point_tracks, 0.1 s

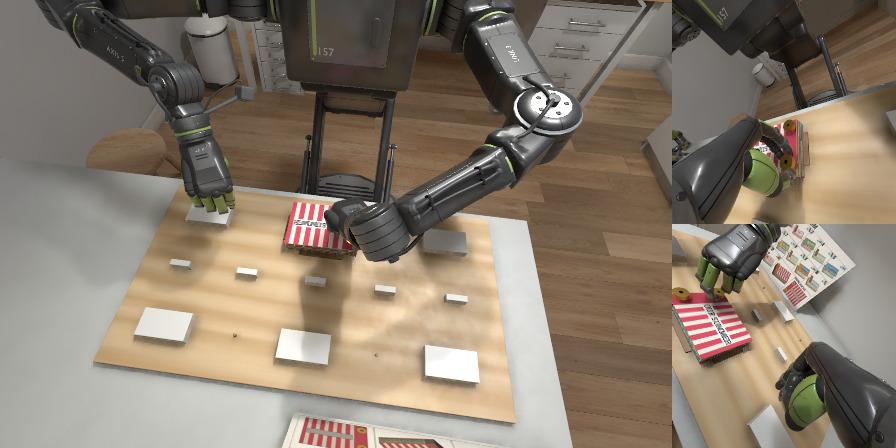R -207 -40 655, -1 54 84, 36 79 -50, 0, tips 21 44 80, 17 48 125, 6 43 74, -10 41 66, -22 39 60. L 35 28 670, -3 54 84, 31 81 -50, 20, tips 15 -29 124, 24 -64 124, 5 -65 125, -10 -43 56, -22 -41 51. Base. Camera 636, 2 -54 -84
0: (210.4, 159.8, 0.554)
1: (227.8, 198.8, 0.660)
2: (229.9, 206.6, 0.650)
3: (0.021, 0.044, 0.080)
4: (0.017, 0.048, 0.125)
5: (0.006, 0.043, 0.074)
6: (-0.010, 0.041, 0.066)
7: (-0.022, 0.039, 0.060)
10: (357.7, 201.2, 0.569)
11: (356.0, 245.3, 0.660)
12: (349.2, 228.7, 0.680)
13: (0.015, -0.029, 0.124)
14: (0.024, -0.064, 0.124)
15: (0.005, -0.065, 0.125)
16: (-0.010, -0.043, 0.056)
17: (-0.022, -0.041, 0.051)
base: (0.000, 0.000, 0.000)

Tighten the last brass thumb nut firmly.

0: (210.5, 159.9, 0.554)
1: (227.9, 198.9, 0.660)
2: (229.9, 206.7, 0.650)
4: (0.017, 0.048, 0.124)
6: (-0.010, 0.041, 0.067)
10: (357.7, 201.5, 0.568)
11: (362.2, 246.5, 0.658)
12: (343.4, 228.4, 0.680)
13: (0.016, -0.020, 0.124)
14: (0.024, -0.072, 0.125)
15: (0.005, -0.074, 0.125)
16: (-0.010, -0.041, 0.059)
17: (-0.022, -0.040, 0.054)
